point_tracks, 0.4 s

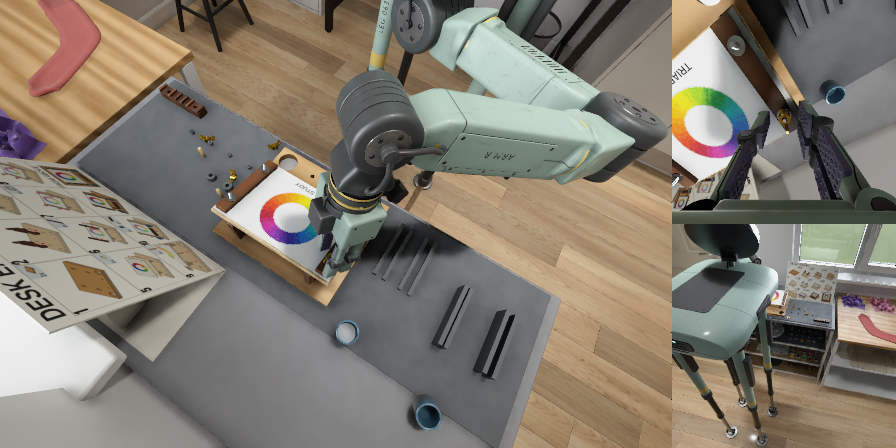R -7 46 478, -18 56 81, 44 78 -45, 34. Base. Camera 1375, 5 -38 -92
0: (347.2, 205.9, 0.382)
1: (323.4, 238.7, 0.490)
2: (338.3, 267.2, 0.466)
base: (0.000, 0.000, 0.000)

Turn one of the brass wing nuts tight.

0: (347.1, 206.0, 0.382)
1: (321.4, 238.6, 0.490)
2: (340.5, 267.3, 0.467)
